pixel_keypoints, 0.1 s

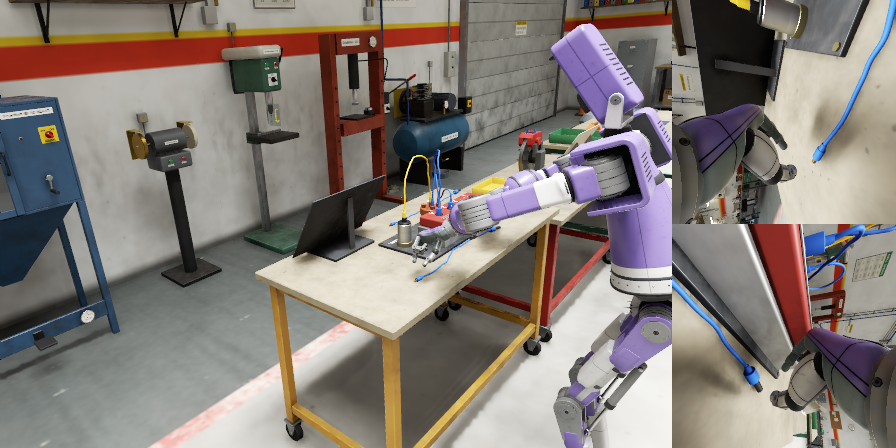R 662 -30 1981, 60 48 64, -50 -40 77, 21, tips 16 22 124, 15 72 125, 6 44 74, -10 40 66. L 290 128 1634, -47 87 -15, 66 23 -71, 16, tips 15 -25 124, 16 -68 126, 6 -44 75, -10 -40 66. Base. Camera 791, -7 -93 -35

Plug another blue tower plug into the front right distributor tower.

R644468503658492505652488500t501500500i500499500m500500499r500500500 L598511502587559502578554502i500500500m500500500r500500501
